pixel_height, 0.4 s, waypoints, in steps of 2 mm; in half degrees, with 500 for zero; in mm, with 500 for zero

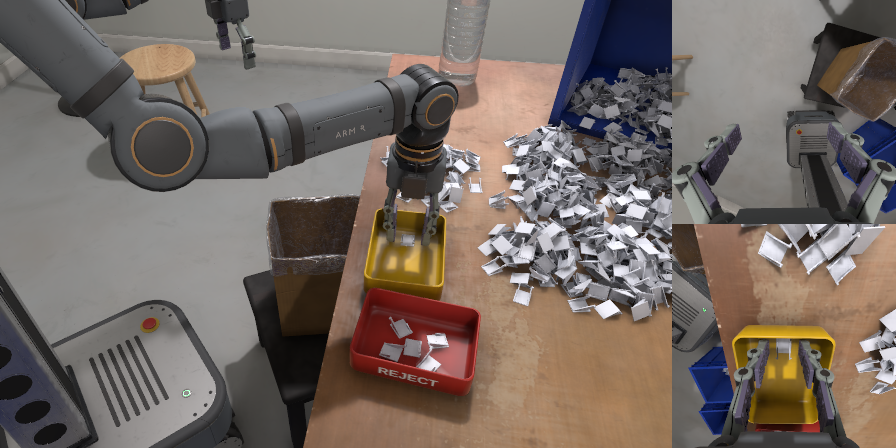R 105 562 593, 0 100 0, 98 0 -18, 40. L -225 525 1113, 0 100 0, 57 0 -82, 106. Camera 1339, -1 68 73, 100 1 0

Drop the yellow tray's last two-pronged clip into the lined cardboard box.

R408229388502500500476 L236057407500500500500
